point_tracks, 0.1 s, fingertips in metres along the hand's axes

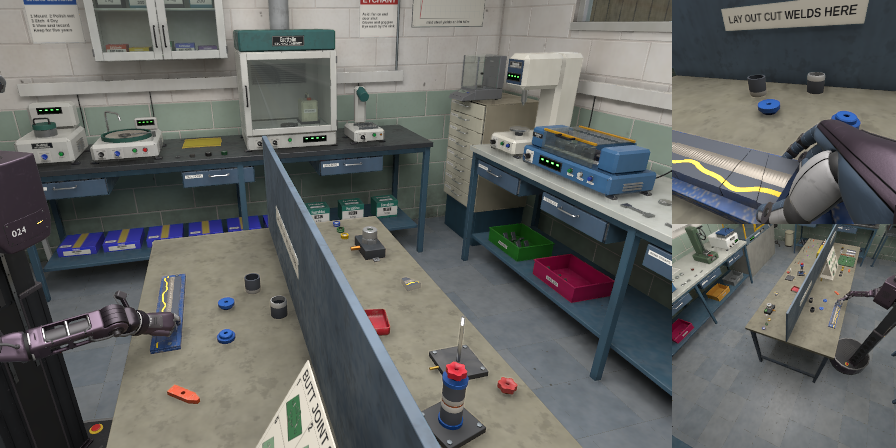R -482 287 1316, -16 42 89, 97 -12 23, 32, tips 12 9 105, 12 70 106, 5 38 53, -8 36 47, -18 35 42. Base. Camera 812, -1 -92 -40
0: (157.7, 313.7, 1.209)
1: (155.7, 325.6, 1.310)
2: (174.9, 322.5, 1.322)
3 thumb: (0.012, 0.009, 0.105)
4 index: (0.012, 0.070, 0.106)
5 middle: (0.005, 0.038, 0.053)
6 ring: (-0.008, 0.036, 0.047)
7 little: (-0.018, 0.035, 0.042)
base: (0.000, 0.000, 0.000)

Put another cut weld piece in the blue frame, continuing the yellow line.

0: (157.5, 313.8, 1.209)
1: (158.2, 325.3, 1.312)
2: (172.3, 323.0, 1.320)
3 thumb: (0.012, 0.011, 0.105)
4 index: (0.012, 0.068, 0.106)
6 ring: (-0.008, 0.035, 0.047)
